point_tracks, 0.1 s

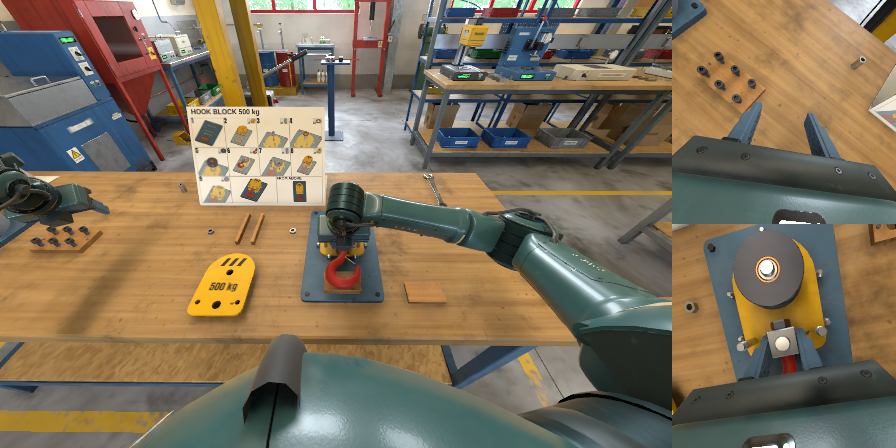R 16 51 578, 0 41 91, 100 -1 0, 34. L -613 -25 548, -32 18 93, 88 -31 36, 60. Base. Head -11 44. Camera 1337, 0 -72 -69
0: (342.7, 223.8, 0.468)
1: (330.9, 242.7, 0.578)
2: (351.8, 242.5, 0.578)
10: (40.1, 198.9, 0.437)
11: (105.2, 208.0, 0.563)
12: (63.2, 217.5, 0.534)
base: (0.000, 0.000, 0.000)
head: (-0.194, 0.762)

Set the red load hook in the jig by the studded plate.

0: (342.6, 225.4, 0.471)
1: (333.8, 244.2, 0.581)
2: (348.9, 244.1, 0.581)
10: (40.0, 199.0, 0.436)
11: (105.1, 208.1, 0.563)
12: (63.1, 217.5, 0.534)
